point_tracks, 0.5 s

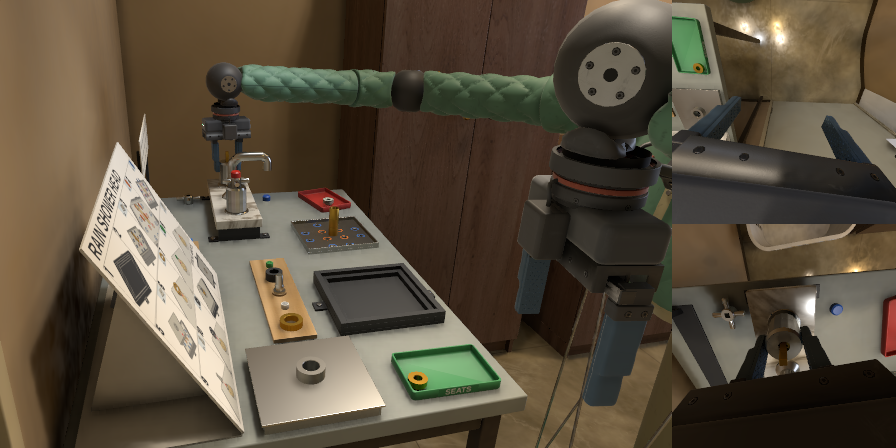R -274 -147 1356, -4 92 38, 91 -13 40, 44. L 180 92 429, -4 92 38, 9 38 -92, 110. Base. Camera 493, 5 -92 -38
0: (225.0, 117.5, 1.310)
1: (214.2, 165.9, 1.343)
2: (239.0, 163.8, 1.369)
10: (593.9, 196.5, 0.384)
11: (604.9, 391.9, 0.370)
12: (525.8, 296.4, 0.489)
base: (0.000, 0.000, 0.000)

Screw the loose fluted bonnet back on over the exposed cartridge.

0: (225.1, 117.8, 1.310)
1: (219.4, 162.9, 1.371)
2: (233.9, 167.3, 1.341)
10: (594.0, 197.4, 0.384)
11: (604.9, 392.8, 0.370)
12: (525.8, 297.1, 0.489)
base: (0.000, 0.000, 0.001)
